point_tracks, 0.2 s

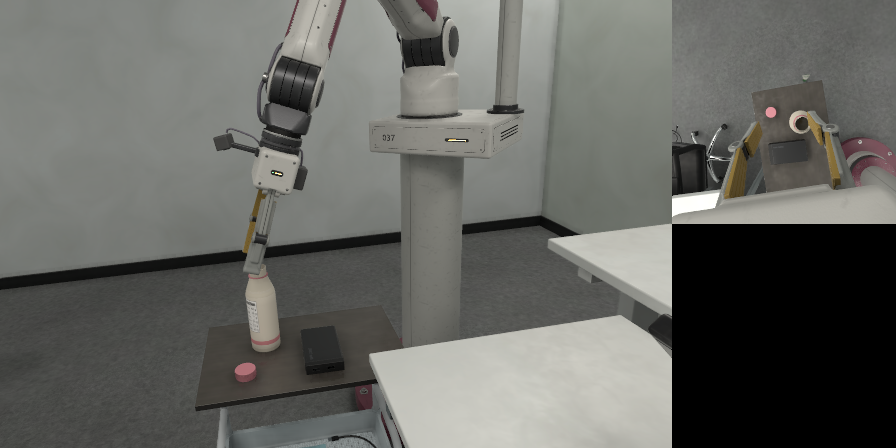R -139 49 778, -28 93 23, -20 -30 93, 78. Camera 1016, -6 -95 -32
0: (269.1, 183.8, 0.750)
1: (252.5, 263.7, 0.732)
2: (250.5, 242.6, 0.824)

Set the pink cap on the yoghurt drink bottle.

0: (256.7, 201.7, 0.707)
1: (234.9, 281.9, 0.708)
2: (243.5, 262.3, 0.779)
